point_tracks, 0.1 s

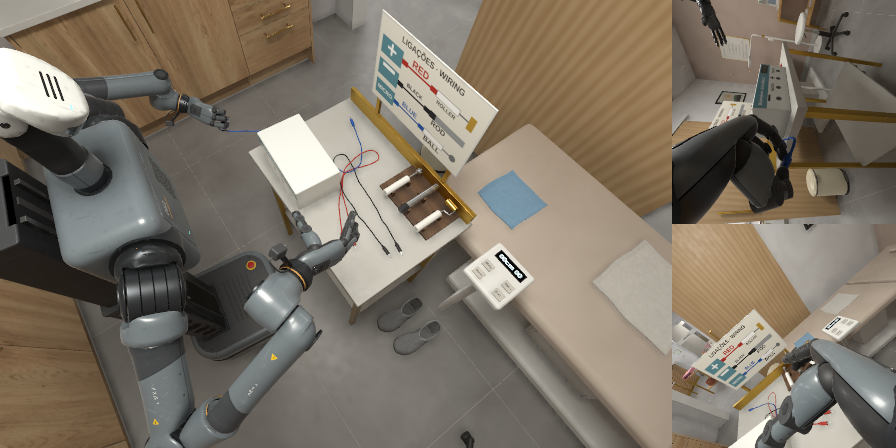R -23 -12 705, -9 -73 67, 98 7 21, 96, tips 17 -13 122, 29 106 123, 6 107 125, -18 107 121. L -409 -388 1243, 59 -13 80, -72 -52 45, 0, tips 16 -35 108, 25 -56 108, 6 -45 63, -14 -43 57. Base. Camera 1827, 0 -40 -92
0: (328.6, 263.4, 0.624)
1: (296.5, 215.2, 0.693)
2: (350.4, 219.1, 0.717)
3: (0.017, -0.013, 0.122)
4: (0.029, 0.106, 0.123)
5: (0.006, 0.107, 0.125)
6: (-0.018, 0.107, 0.121)
10: (195.6, 114.9, 1.147)
11: (223.8, 118.0, 1.247)
12: (226.8, 120.0, 1.238)
13: (0.016, -0.035, 0.108)
14: (0.025, -0.056, 0.108)
15: (0.006, -0.045, 0.063)
16: (-0.014, -0.043, 0.057)
base: (0.000, 0.000, 0.000)

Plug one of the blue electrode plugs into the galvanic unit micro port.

0: (328.7, 263.4, 0.624)
1: (296.6, 215.2, 0.693)
2: (350.5, 219.1, 0.717)
10: (195.7, 123.4, 1.131)
11: (225.4, 127.1, 1.229)
12: (228.2, 129.5, 1.220)
13: (0.019, -0.046, 0.102)
14: (0.024, -0.045, 0.100)
16: (-0.013, -0.042, 0.057)
